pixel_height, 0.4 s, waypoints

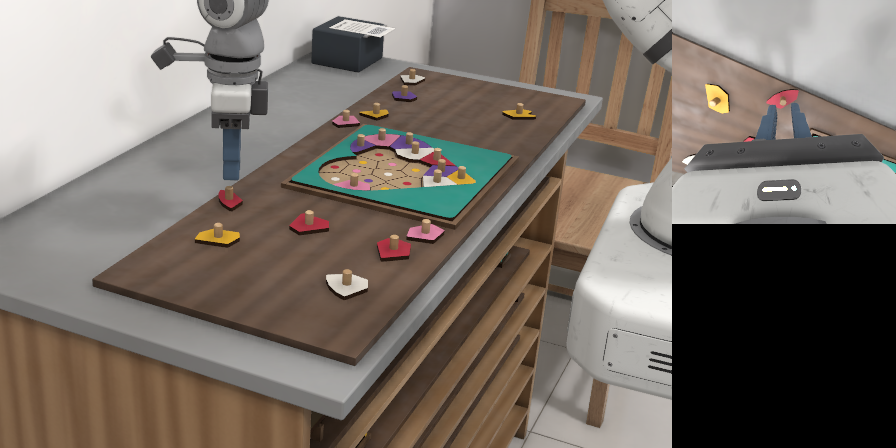R -112 556 1311, -1 100 0, -4 0 100, 20. Camera 617, 2 44 90, 100 -4 0

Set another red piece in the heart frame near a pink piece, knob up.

R228184035500500500489
